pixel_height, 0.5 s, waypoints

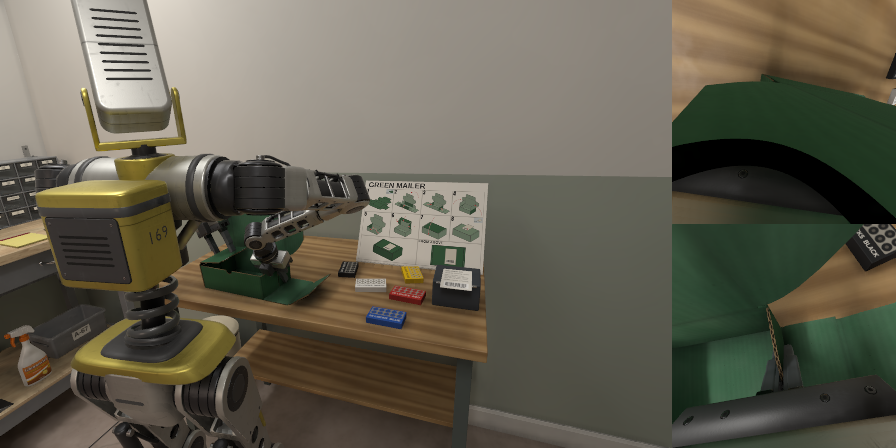R -191 495 1029, 21 85 48, 92 0 -39, 2. L -390 428 1109, 37 91 -16, 83 -41 -39, 60. Base. Camera 519, -1 30 95, 100 5 0

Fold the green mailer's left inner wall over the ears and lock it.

R282277023500499500498 L227262053531497526499
